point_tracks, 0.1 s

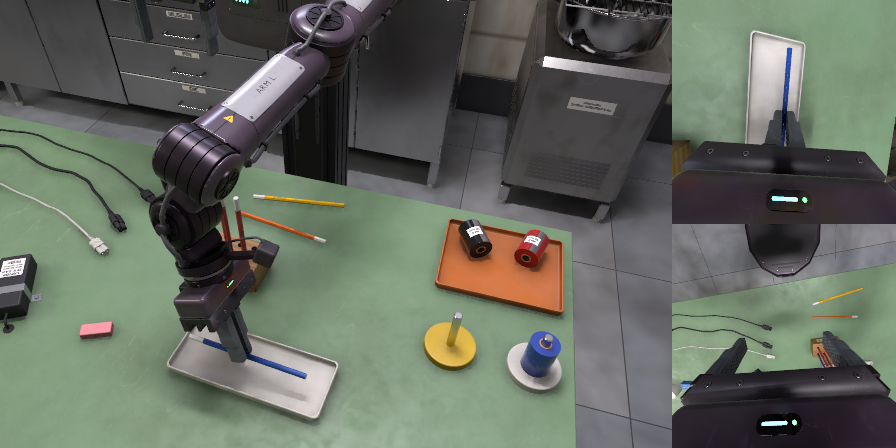R -249 -292 844, -1 71 70, 93 26 -24, 110. L -131 170 723, 23 88 41, -32 47 -82, 6. Camera 1504, 1 -71 -70
0: (161.2, -41.4, 0.759)
1: (142.9, 31.7, 0.860)
2: (213.6, 46.1, 0.828)
10: (209.7, 274.0, 0.673)
11: (234.2, 354.9, 0.712)
12: (243.3, 342.1, 0.733)

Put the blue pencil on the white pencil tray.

0: (161.2, -41.4, 0.760)
1: (142.9, 31.8, 0.860)
2: (213.6, 46.1, 0.828)
10: (210.4, 277.6, 0.684)
11: (238.0, 354.6, 0.726)
12: (245.1, 344.5, 0.743)
